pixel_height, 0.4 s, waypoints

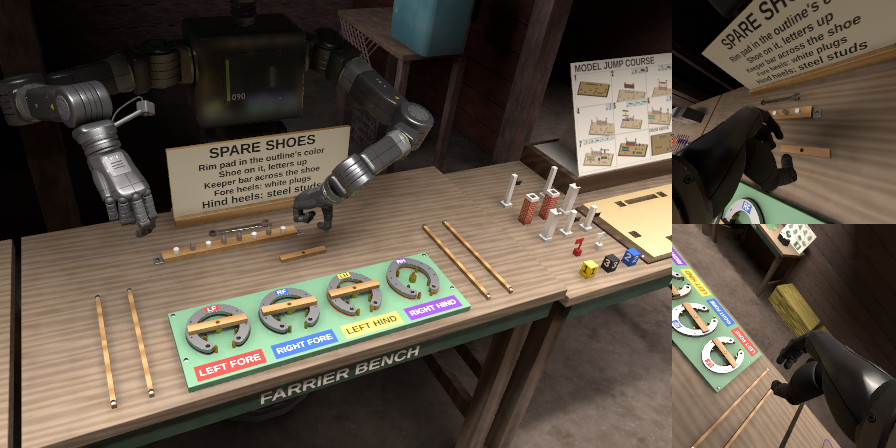R -312 617 816, 0 100 0, 69 0 -72, 26, tips 15 26 124, 24 67 125, 6 67 126, -9 40 66, -21 39 59. L 3 820 1114, 0 100 0, 85 0 -53, 14, tips 17 -26 106, 17 -67 108, 6 -44 74, -10 -40 66, -21 -39 60. Base. Camera 920, 4 59 81, 100 -7 0

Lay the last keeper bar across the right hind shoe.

R137222303500499500499i500500500m500500500r500500500l500500500 L302246031500563500500t500500500i500500500m500500501r500500499l500500500 B500500500
